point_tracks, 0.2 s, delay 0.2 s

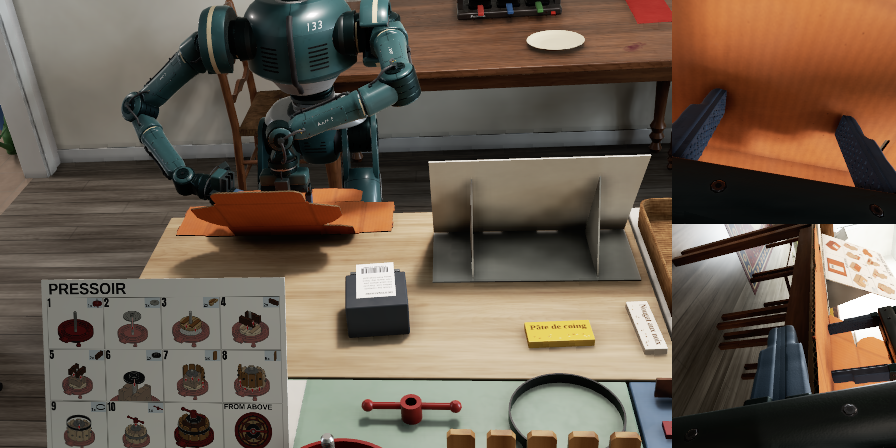R -209 -60 2127, 93 26 -26, 7 -82 -58, 0. L -112 -16 1966, 8 90 43, 99 -2 -14, 90. Base. Camera 1021, -9 -85 -52
0: (213.8, 188.4, 2.158)
1: (254.8, 203.1, 2.133)
2: (254.9, 196.7, 2.121)
10: (283.0, 170.1, 1.914)
11: (310.9, 215.7, 1.958)
12: (266.0, 216.7, 1.974)
base: (0.000, 0.000, 0.000)

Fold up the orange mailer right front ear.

0: (213.7, 169.3, 2.115)
1: (254.6, 189.0, 2.099)
2: (255.6, 182.7, 2.087)
10: (284.2, 173.6, 1.919)
11: (312.0, 218.8, 1.965)
12: (267.1, 219.6, 1.980)
base: (0.000, 0.000, -0.001)
